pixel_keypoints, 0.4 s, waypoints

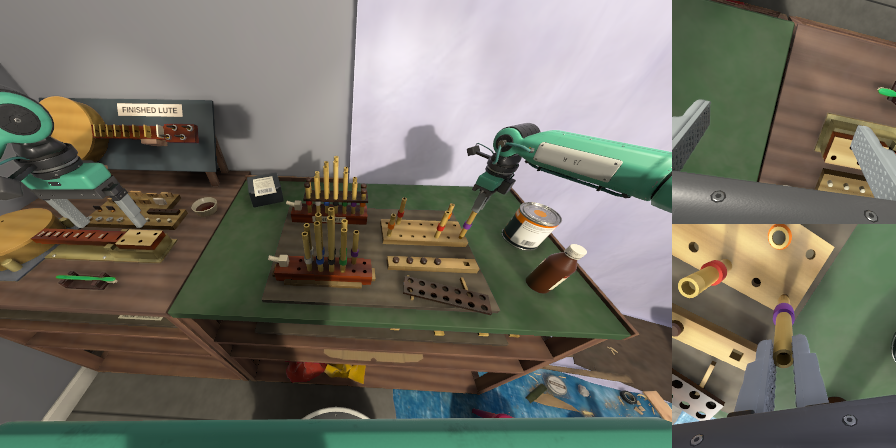R 435 -53 693, 0 72 70, 79 -43 44, 14. L -469 -7 469, 0 72 70, -100 0 0, 110. Base. Camera 1523, 0 -72 -70

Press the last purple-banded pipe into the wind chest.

R626429370606487390610482383 L225417499243493499306493499 B500500500
